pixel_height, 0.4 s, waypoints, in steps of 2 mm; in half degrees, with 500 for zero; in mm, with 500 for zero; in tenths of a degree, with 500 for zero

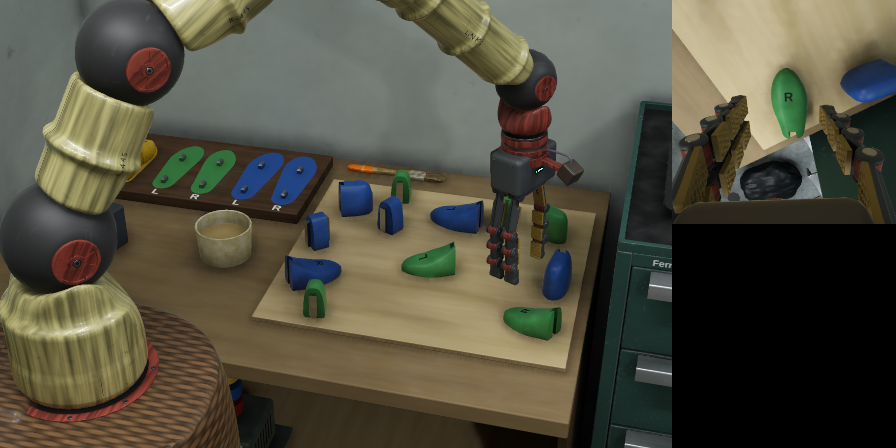R 250 914 1359, 4 100 -4, 70 1 72, 68. Base. Camera 1822, -1 53 85, 100 2 0

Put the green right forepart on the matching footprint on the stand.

R542278441499499499500 B500500500
